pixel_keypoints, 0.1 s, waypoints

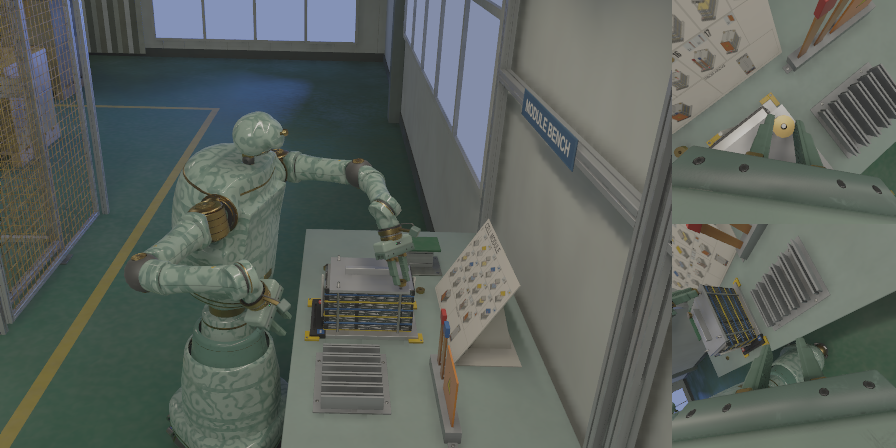R -128 240 1613, 40 56 72, -27 83 -49, 34. L 188 159 1914, 24 97 10, -78 25 -57, 27. Base. Camera 1155, 2 -90 -43

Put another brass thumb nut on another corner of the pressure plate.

R423611500 L554524501561585505567582497 B500500500
